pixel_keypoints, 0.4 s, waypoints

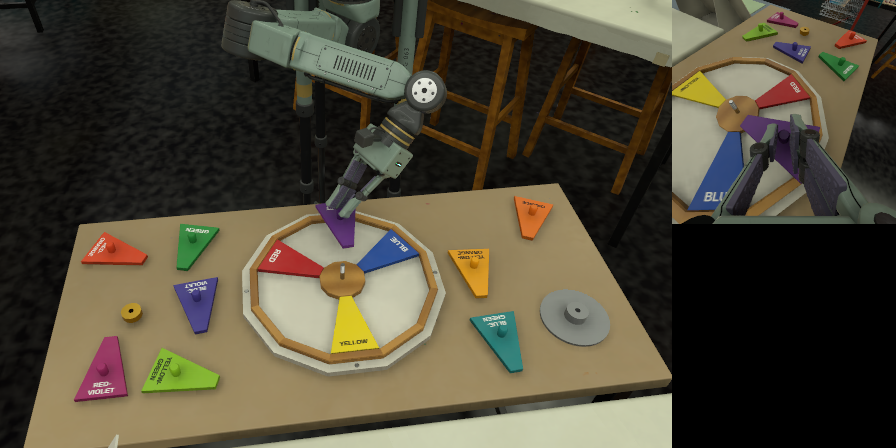R 14 -35 1057, -58 78 24, -60 -61 52, 15. Base. Camera 830, 0 -70 -72

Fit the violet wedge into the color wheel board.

R541407509504488514497475511
